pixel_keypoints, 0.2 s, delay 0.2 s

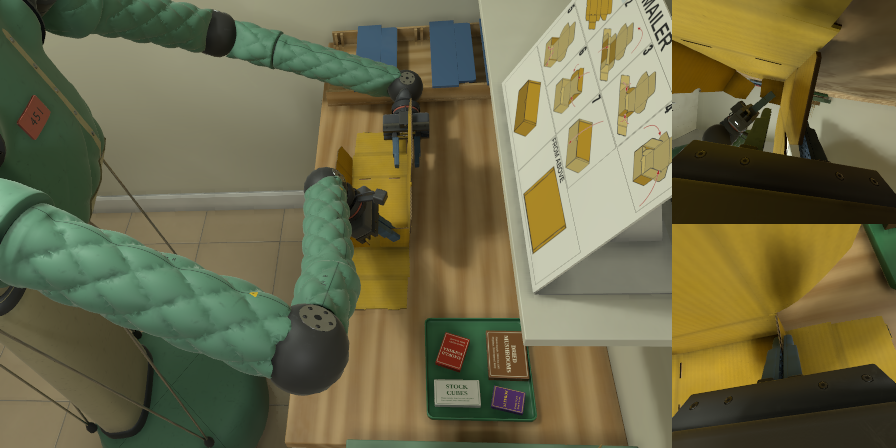R 127 22 1365, 71 45 54, -5 80 -60, 2. L 168 -148 1469, -2 93 -37, 99 -3 -13, 36. Base. Camera 1161, -12 -60 -79

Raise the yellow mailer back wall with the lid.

R519477502556512501556520504 L568340499574405501566406498
